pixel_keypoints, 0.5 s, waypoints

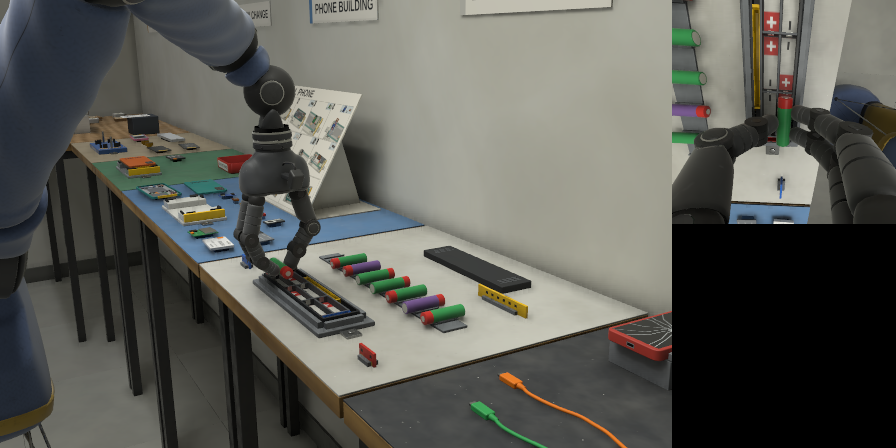R -89 57 1163, 4 97 25, -90 14 -42, 13, tips 0 -18 176, 15 17 178, -15 17 178. Base. Camera 402, -3 -97 -25

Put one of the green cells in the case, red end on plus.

R439453501450562499438565503t500507497i500495498m500494498 B500501500
